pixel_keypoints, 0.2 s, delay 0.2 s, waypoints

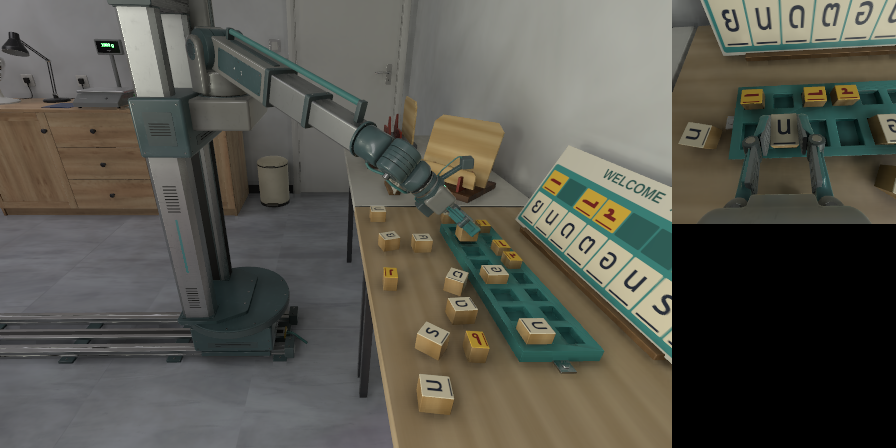R 302 1 792, 75 58 31, 2 46 -89, 33. Base. Camera 421, 1 -89 -46

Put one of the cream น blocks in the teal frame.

R594463511627506492630512529 B500500500
